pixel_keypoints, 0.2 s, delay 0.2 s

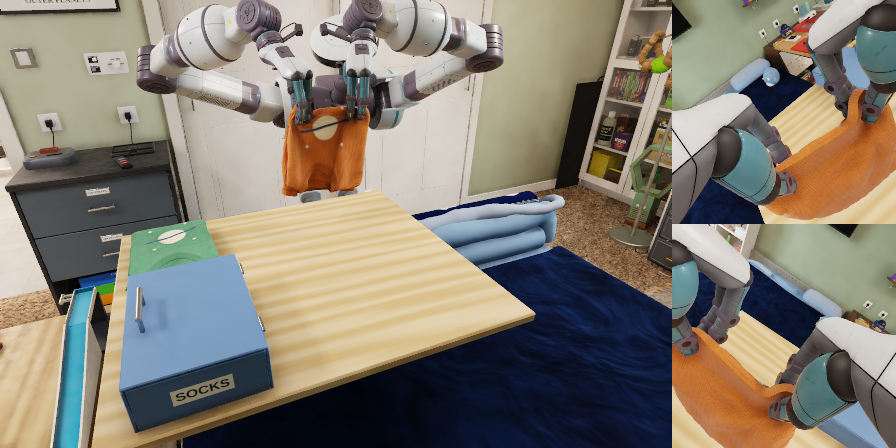R -81 -263 1000, 13 89 45, 48 34 -81, 3, tips 23 40 155, 31 63 155, 7 64 156. L 45 -284 1042, -5 91 41, -9 -42 90, 2, tips 21 -43 154, 31 -66 155, 6 -65 156. Base. Camera 1407, -2 -89 -46

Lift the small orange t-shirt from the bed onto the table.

R457259500465336497468337503t502537486i498480491m500489494 L521255500517330497517331504t503467487i498520491m501512494 B500500500
